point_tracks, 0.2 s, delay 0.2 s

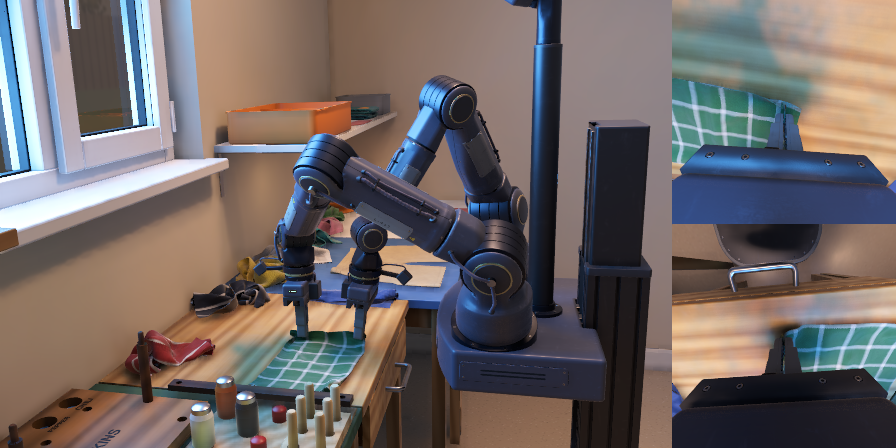R 51 235 1437, -8 96 26, -25 23 -94, 3. L -74 237 1472, 5 98 18, 22 -19 96, 2. Base. Camera 1353, -4 -97 -23
0: (363.3, 279.3, 1.406)
1: (359.4, 329.3, 1.447)
2: (357.2, 333.3, 1.426)
10: (298.5, 277.3, 1.450)
11: (303.2, 327.8, 1.482)
12: (300.5, 331.2, 1.461)
base: (0.000, 0.000, 0.000)

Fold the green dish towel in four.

0: (362.8, 277.0, 1.402)
1: (359.1, 326.9, 1.445)
2: (356.6, 331.4, 1.421)
10: (296.4, 274.8, 1.442)
11: (302.6, 324.6, 1.479)
12: (299.7, 328.8, 1.455)
